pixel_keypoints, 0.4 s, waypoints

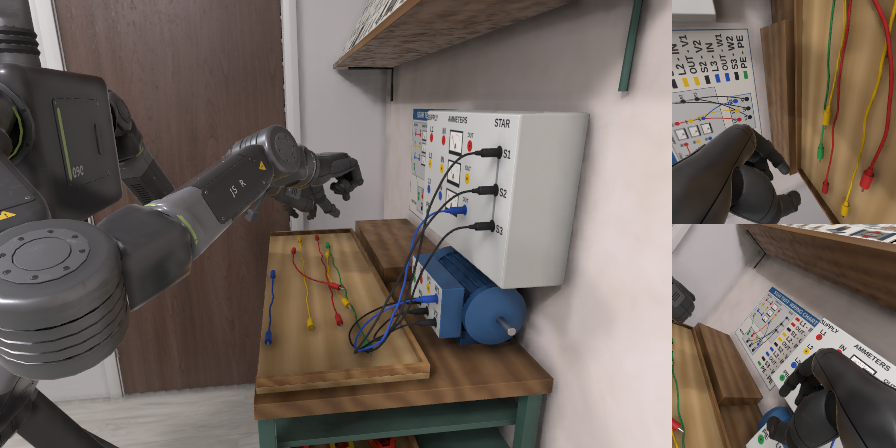R 7 -39 747, 35 67 66, 44 -73 51, 14, tips 15 27 124, 15 68 125, 7 43 73, -10 40 66, -21 39 60. L -92 -23 1134, 2 38 93, -99 -12 8, 11, tips 15 -29 125, 15 -65 126, 6 -44 74, -10 -40 66, -21 -39 60. Base. Camera 418, -1 -96 -28

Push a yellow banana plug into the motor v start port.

R453405582458482591468470583t500500500i500500500m500500500r500500500l500500500 L460466609457497592467496596t500500500i500500500m500501499r500500500l500500500 B500500500
